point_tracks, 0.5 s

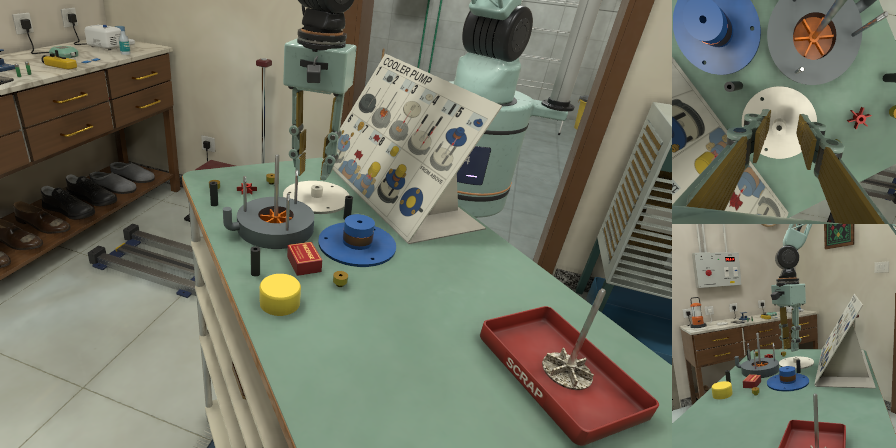R -47 -124 1018, -9 87 49, -96 -20 18, 43. Camera 499, 8 -86 -50
0: (316.1, 106.9, 0.959)
1: (326.7, 166.1, 1.012)
2: (298.1, 160.8, 1.024)

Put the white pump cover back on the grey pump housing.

0: (320.8, 115.7, 0.988)
1: (331.0, 172.7, 1.042)
2: (303.1, 167.5, 1.054)
